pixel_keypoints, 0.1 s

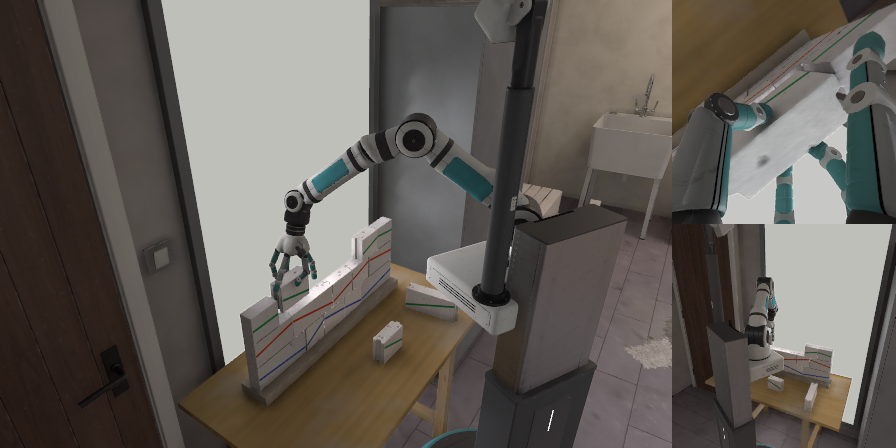R -146 173 1460, -14 96 23, -81 -24 54, 45, tips 0 -32 146, 95 -31 143, 17 24 146, -17 24 146, -89 -29 145. Base. Camera 1141, -3 -89 -45

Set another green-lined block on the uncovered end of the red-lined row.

R456530500458588504446581498t500528484i504498497m498477490r502477490l500500500 B500500500
